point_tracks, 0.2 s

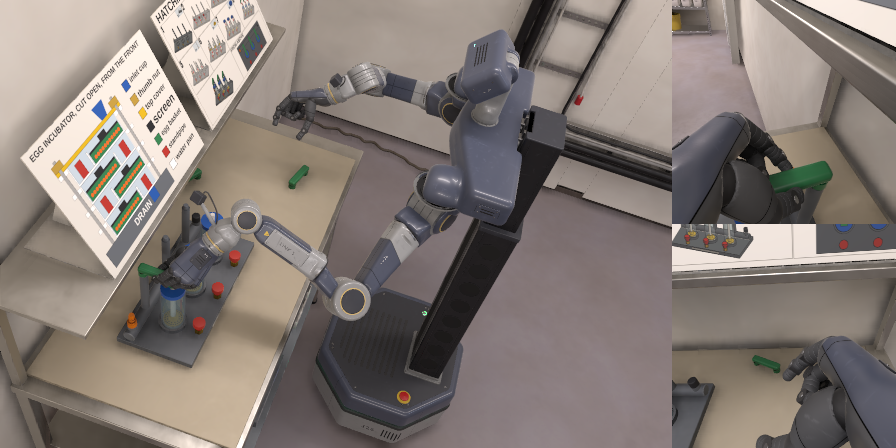R -127 -254 1838, -48 86 17, -83 -50 23, 40, tips 15 9 125, 15 85 125, 6 43 74, -10 40 66, -22 39 59. L -391 110 1538, -75 30 58, 28 -66 70, 7, tips 17 -31 124, 16 -61 125, 6 -44 68, -9 -40 60, -21 -40 54. Base. Camera 2344, 17 -64 -75
0: (308.3, 86.3, 1.817)
1: (296.4, 132.4, 1.831)
2: (277.8, 121.6, 1.845)
3: (0.015, 0.009, 0.125)
4: (0.015, 0.085, 0.125)
5: (0.006, 0.043, 0.074)
6: (-0.010, 0.040, 0.066)
7: (-0.022, 0.039, 0.059)
10: (193.1, 258.0, 1.468)
11: (161.5, 268.4, 1.547)
12: (156.0, 277.0, 1.528)
13: (0.017, -0.031, 0.124)
14: (0.016, -0.061, 0.125)
15: (0.006, -0.044, 0.068)
16: (-0.009, -0.040, 0.060)
17: (-0.021, -0.040, 0.054)
base: (0.000, 0.000, 0.000)

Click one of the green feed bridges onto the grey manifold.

0: (308.0, 86.4, 1.817)
1: (296.2, 132.4, 1.831)
2: (277.4, 121.6, 1.845)
5: (0.006, 0.044, 0.074)
6: (-0.010, 0.040, 0.065)
10: (192.0, 260.9, 1.476)
11: (160.5, 272.4, 1.554)
12: (156.2, 278.6, 1.540)
13: (0.019, -0.062, 0.110)
14: (0.022, -0.030, 0.110)
15: (0.007, -0.044, 0.065)
16: (-0.010, -0.041, 0.057)
17: (-0.021, -0.040, 0.052)
